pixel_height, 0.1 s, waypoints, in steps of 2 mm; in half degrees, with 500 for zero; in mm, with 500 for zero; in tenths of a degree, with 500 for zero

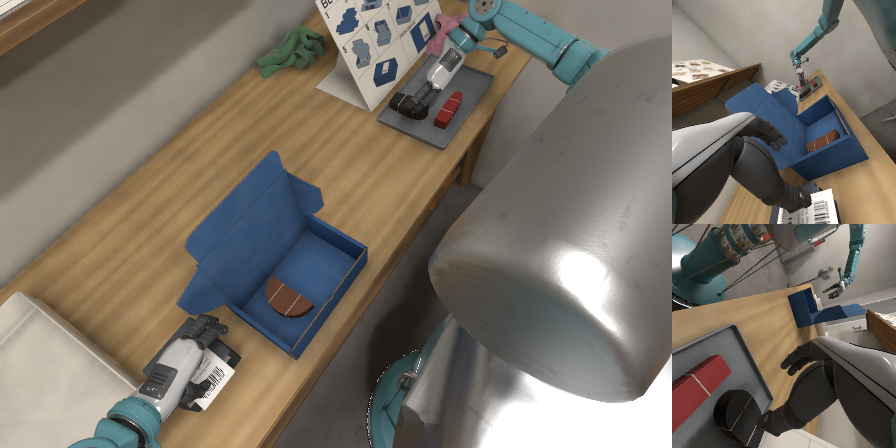R 153 686 739, -40 88 24, -54 -1 -84, 72, tips 15 3 125, 21 90 126, 4 90 126. L -246 621 122, 9 94 34, -26 35 -90, 73, tips 15 -3 124, 21 -91 125, 4 -91 125. Base. Camera 1628, -7 87 49, 100 8 0

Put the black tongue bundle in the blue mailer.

R420088468502500500501t500501500i500501500m500500500 L211356504500500500499t500500500i500501500m500500500 B500500500
